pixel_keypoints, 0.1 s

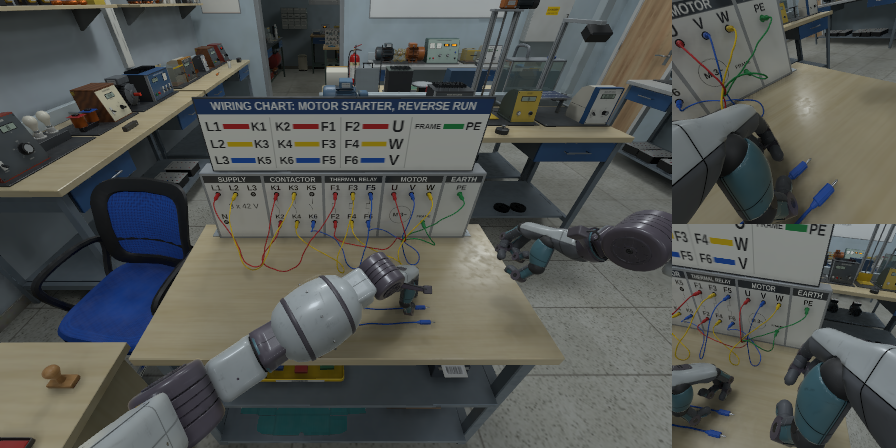R 403 100 686, -42 69 59, 8 -61 78, 13, tips 24 35 133, 26 82 136, 9 54 92. L 224 228 833, 29 81 51, -35 58 -73, 13, tips 24 -35 133, 26 -82 136, 9 -55 93. Base. Head 0 38. Camera 1519, 0 -79 -62

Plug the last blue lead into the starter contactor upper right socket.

R707511500668570496661552504i500500500m500500500 L568574505574622508576612501t501500500i500500500m500500500 B500500500
